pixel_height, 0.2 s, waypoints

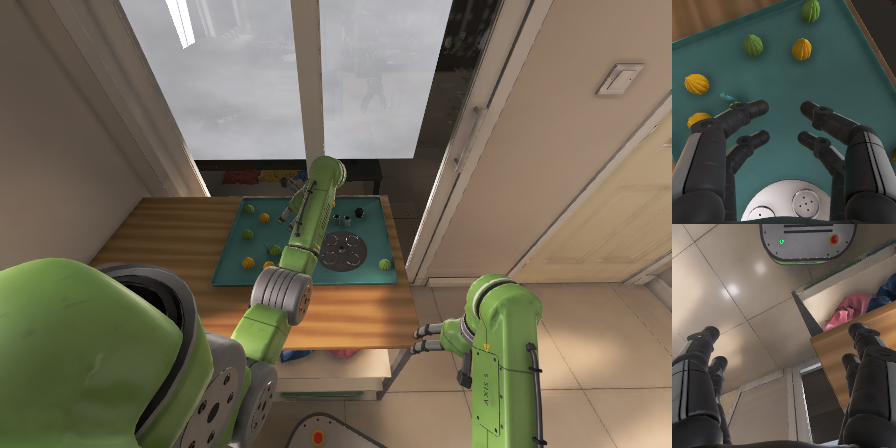R 252 607 174, 0 100 0, -91 0 42, 126, tips 18 -74 147, 18 74 147, -18 74 147, -18 -74 147. L -146 566 574, -50 84 21, 40 1 91, 31, tips 18 24 147, 18 -23 146, -18 -23 147, -18 24 146. Base. Head 25 46. Camera 667, 0 72 70, 100 0 0

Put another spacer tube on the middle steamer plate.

R447356060500500500500 L305213094499508495501t500500500i500500500m500500500r500500500 B500500500 E499500
